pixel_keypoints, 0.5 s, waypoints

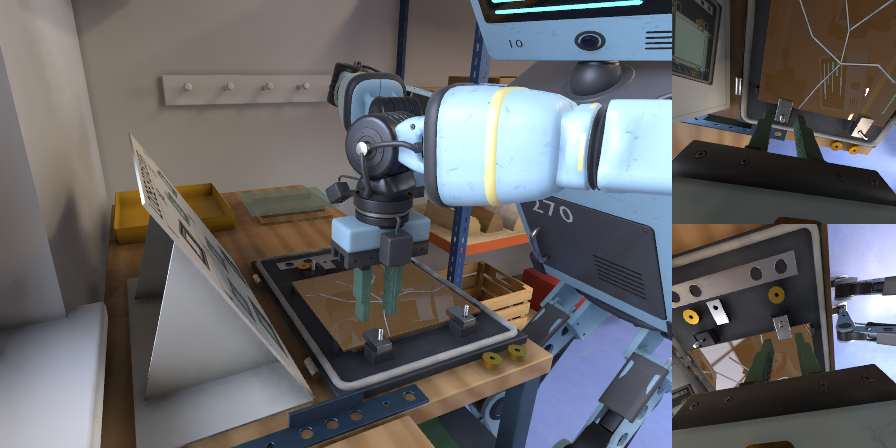R 94 22 768, -1 93 36, 91 -14 39, 31. L 52 106 545, -2 94 34, 91 -13 40, 29. Base. Camera 372, 1 -94 -35

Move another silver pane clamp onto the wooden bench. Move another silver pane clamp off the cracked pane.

R552451519537548518561540518 L543531524553651522521664522 B500500500
